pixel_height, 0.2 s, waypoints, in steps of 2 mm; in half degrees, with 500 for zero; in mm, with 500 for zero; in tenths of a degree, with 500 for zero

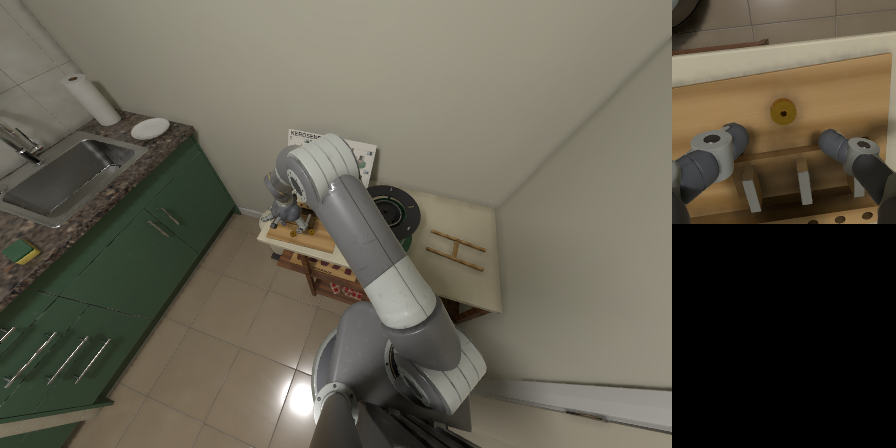R -194 823 517, -4 100 2, -89 -4 45, 55, tips 0 -40 176, 30 120 161, 0 38 178, -30 125 157. Base. Camera 1709, 0 84 54, 100 0 0

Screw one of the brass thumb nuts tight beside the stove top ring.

R290227435500499501501t500500500i500503497m500500500r500500500 B500500500
